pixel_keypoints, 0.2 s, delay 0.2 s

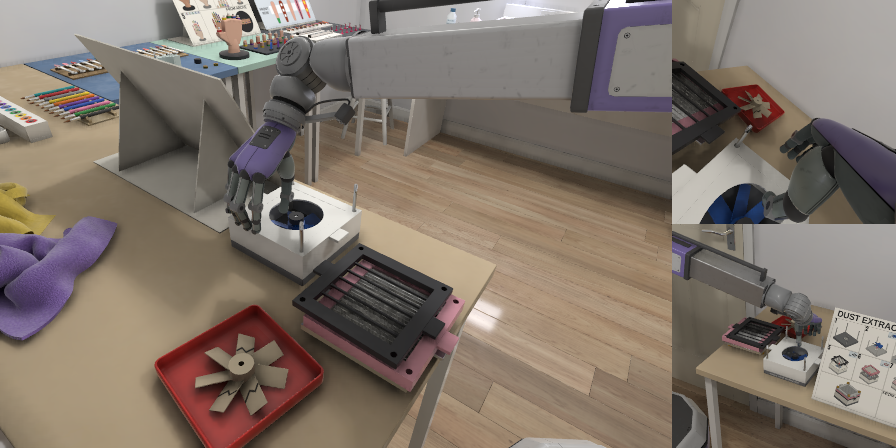R -103 -14 635, -4 86 51, -54 41 -73, 56, tips 15 12 122, 21 83 123, 4 83 123, -12 84 120, -28 85 106. Base. Camera 1216, 5 -81 -58

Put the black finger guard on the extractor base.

R428368495447468493416495498t500500500i500500500m500500500r500500500l500500500 B500500500
